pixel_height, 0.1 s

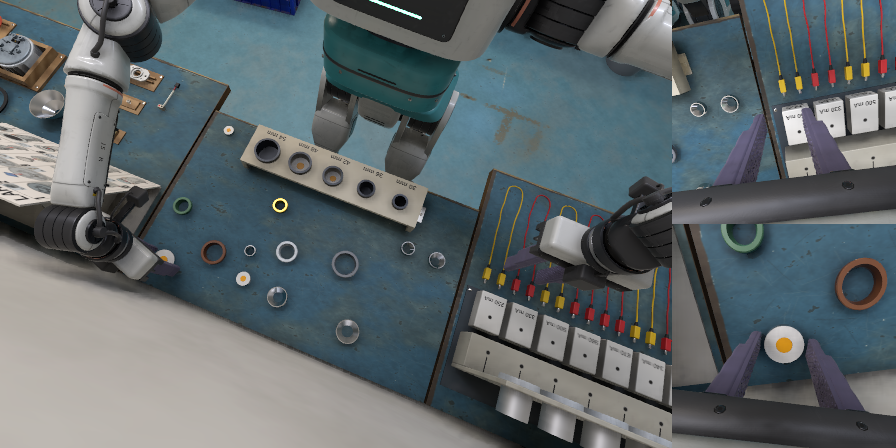R -346 704 121, 0 100 0, 78 0 -62, 57. L 352 557 83, 0 100 -1, 91 0 -42, 45. Base. Camera 720, 3 96 28, 100 -4 0

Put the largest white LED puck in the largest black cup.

R160259016500500500484
